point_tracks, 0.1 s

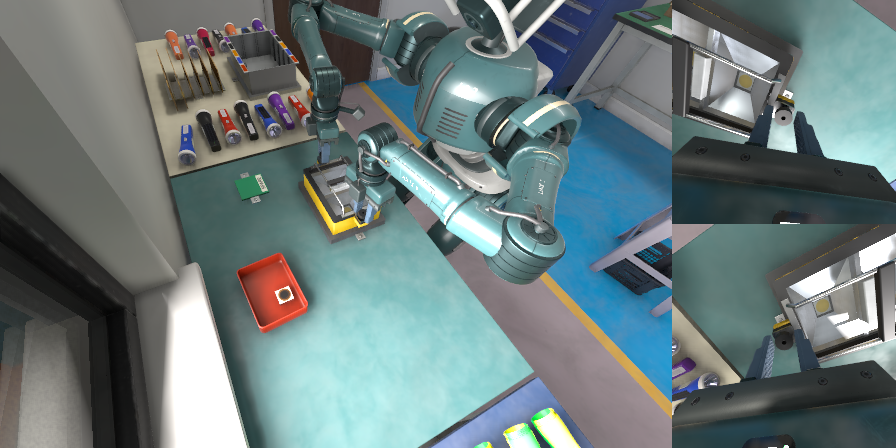R -34 -195 886, -6 59 80, 25 79 -56, 30. L 67 -28 767, -6 60 80, 61 65 -45, 30. Base. Camera 690, 5 -60 -80
0: (323.9, 115.2, 0.789)
1: (320.6, 146.7, 0.900)
2: (324.7, 158.7, 0.872)
10: (370.1, 175.4, 0.672)
11: (369.7, 218.2, 0.756)
12: (356.1, 204.9, 0.778)
base: (0.000, 0.000, 0.000)

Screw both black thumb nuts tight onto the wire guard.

0: (324.0, 115.2, 0.790)
1: (317.0, 147.8, 0.896)
2: (328.4, 157.5, 0.875)
10: (369.9, 175.4, 0.672)
11: (372.5, 215.3, 0.762)
12: (353.3, 207.7, 0.773)
